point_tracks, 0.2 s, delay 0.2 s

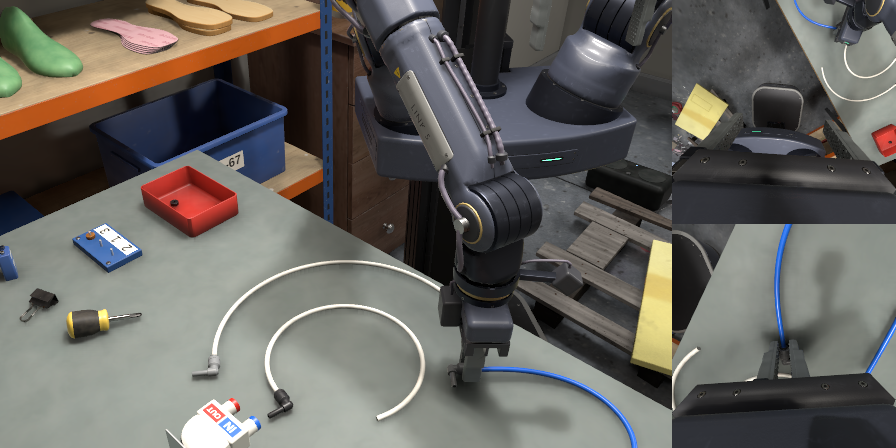R 163 170 782, 0 81 58, -2 58 -81, 14. L 296 -222 763, 0 81 58, -99 8 -10, 110. Camera 617, 0 -81 -58
0: (482.2, 288.8, 0.713)
1: (467.3, 353.3, 0.796)
2: (471.5, 374.4, 0.769)
10: (610.7, -75.1, 0.693)
11: (533.0, 37.7, 0.756)
12: (637.9, 32.2, 0.770)

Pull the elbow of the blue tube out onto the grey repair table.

0: (480.4, 294.5, 0.718)
1: (465.1, 353.5, 0.808)
2: (471.1, 384.6, 0.767)
10: (610.6, -75.3, 0.693)
11: (532.9, 37.5, 0.756)
12: (637.8, 32.1, 0.769)
